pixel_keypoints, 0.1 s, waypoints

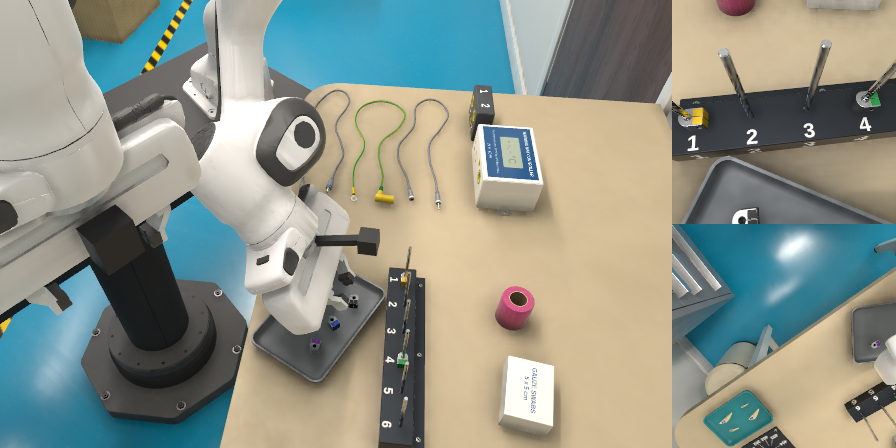R -194 33 478, 0 66 75, 67 -55 49, 80. L 9 89 785, 60 63 49, -22 72 -65, 28. Camera 725, 0 -66 -75

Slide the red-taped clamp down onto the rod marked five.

R219397501 L440487545489587542497549540
